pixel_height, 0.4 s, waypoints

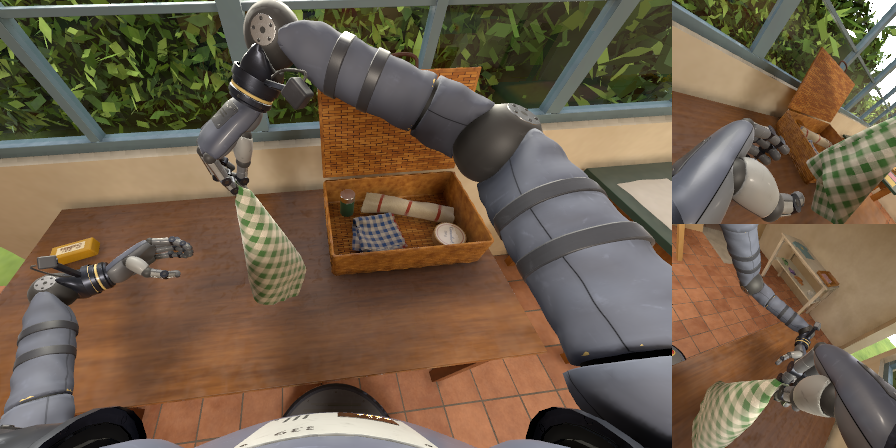R -161 304 322, 0 100 0, -85 0 -52, 0, tips 16 49 124, 23 57 127, 4 46 125, -12 47 122, -28 49 109. L -363 523 300, 96 26 -6, -7 0 -100, 50, tips 15 -14 125, 21 -79 125, 4 -79 125, -13 -80 122, -28 -81 109. Base. Head 0 52. Camera 763, 0 79 62, 100 0 0

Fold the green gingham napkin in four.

R241184459t501520492i497483494m501495497r500500500l500500500 L179260241500500500499t500500499i500500500m500500499r500500500l500500500 B500500500
